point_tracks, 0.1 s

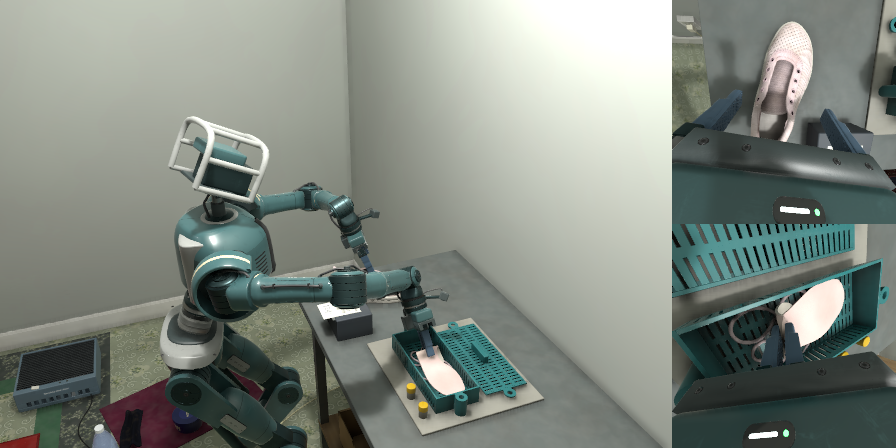R 254 348 1674, 29 96 1, 21 -5 -98, 6. L 100 115 1937, 41 79 45, 11 45 -89, 110. Base. Camera 1133, -4 -89 -46
0: (415.2, 308.4, 1.672)
1: (426.3, 349.7, 1.686)
2: (429.7, 351.0, 1.661)
10: (351.8, 229.5, 1.882)
11: (370.0, 270.2, 1.879)
12: (363.7, 249.4, 1.994)
base: (0.000, 0.000, 0.000)

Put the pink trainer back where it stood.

0: (415.3, 308.4, 1.672)
1: (425.0, 349.1, 1.696)
2: (431.0, 351.6, 1.651)
10: (352.3, 231.7, 1.886)
11: (370.4, 272.2, 1.884)
12: (364.1, 251.4, 1.998)
